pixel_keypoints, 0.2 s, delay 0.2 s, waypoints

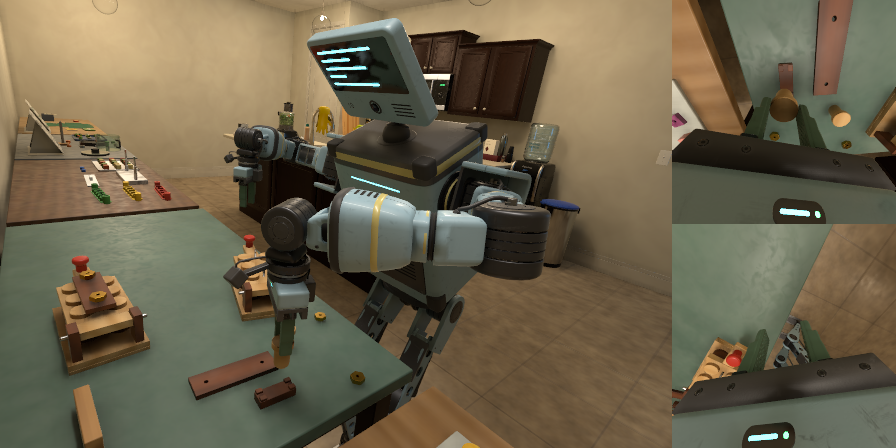R -299 -76 1223, -10 94 32, 25 -28 93, 45. L -90 196 615, -10 94 31, -31 -33 89, 37. Base. Camera 512, 10 -94 -31

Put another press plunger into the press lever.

R412413499 L449547576444632545446641600 B499499499
